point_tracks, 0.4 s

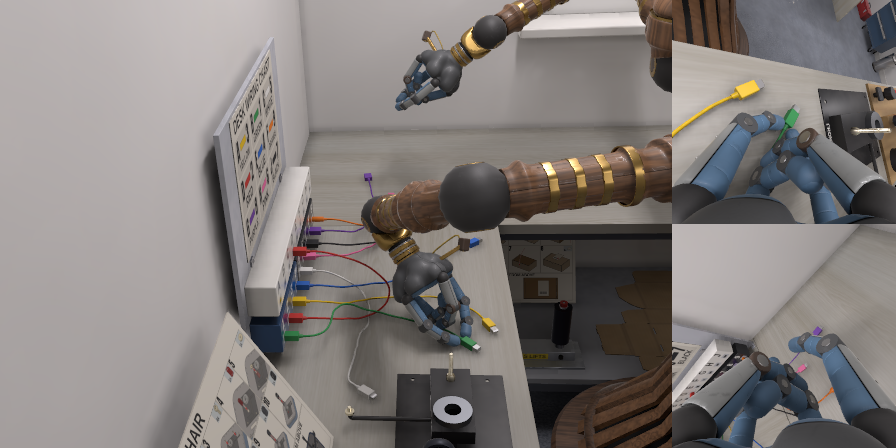R 172 -320 2017, -74 54 40, 67 68 30, 0, tips 0 27 137, 22 0 179, 0 -26 93, -23 1 179. L 239 219 1522, 52 84 -16, 41 -41 -82, 0, tips 0 -26 137, 15 3 178, 0 26 94, -14 3 178. Base. Camera 962, -6 -87 -49
0: (437.1, 72.0, 1.968)
1: (398.3, 97.7, 2.013)
2: (403.2, 103.3, 2.020)
3: (0.000, 0.027, 0.137)
4: (0.022, 0.000, 0.179)
5: (0.000, -0.026, 0.093)
6: (-0.023, 0.001, 0.179)
10: (423.5, 282.4, 1.541)
11: (459.1, 332.6, 1.513)
12: (453.7, 335.6, 1.530)
13: (0.000, -0.026, 0.137)
14: (0.015, 0.003, 0.178)
15: (0.000, 0.026, 0.094)
16: (-0.014, 0.003, 0.178)
base: (0.000, 0.000, 0.000)

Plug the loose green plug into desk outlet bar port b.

0: (436.6, 72.2, 1.969)
1: (397.8, 98.0, 2.014)
2: (402.7, 103.5, 2.020)
3: (0.000, 0.035, 0.121)
4: (0.022, 0.000, 0.178)
5: (0.000, -0.025, 0.110)
10: (423.9, 286.1, 1.544)
11: (459.3, 336.5, 1.517)
12: (453.8, 339.3, 1.534)
13: (0.000, -0.034, 0.122)
14: (-0.007, 0.000, 0.164)
15: (0.000, 0.024, 0.109)
16: (0.008, -0.001, 0.164)
